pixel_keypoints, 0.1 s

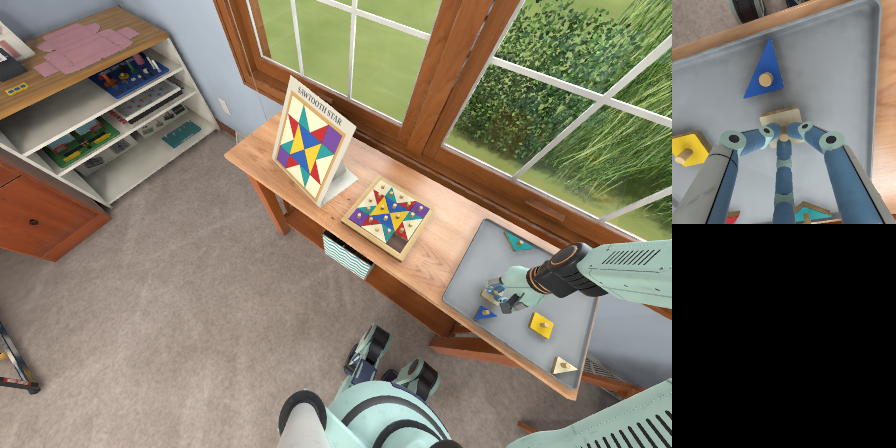R 456 195 636, 0 45 90, -13 -89 44, 9, tips 0 -12 147, 11 6 148, -11 7 147. Base. Camera 689, 0 -44 -90

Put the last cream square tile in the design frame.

R691587498661605502657595495t500507496i490494494m509494494
